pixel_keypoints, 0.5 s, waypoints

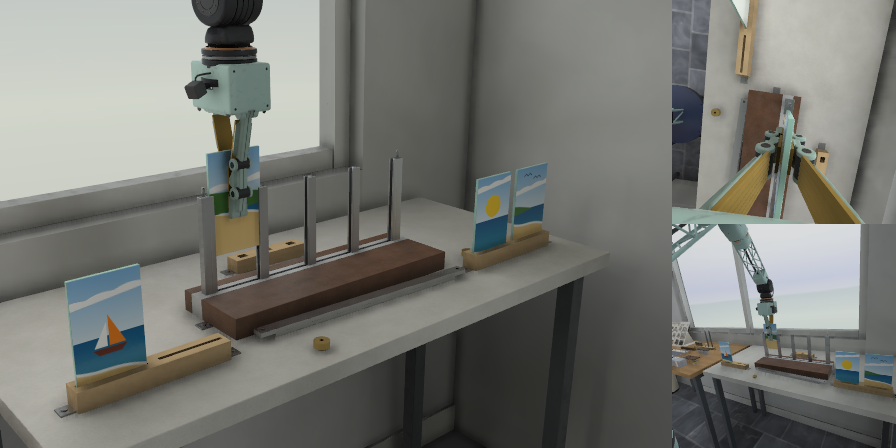R -174 -35 1341, 0 96 30, -65 -22 72, 5. Base. Camera 567, 1 -95 -31

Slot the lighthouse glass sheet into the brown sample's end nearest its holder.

R398422515403524516397520513 B500500500
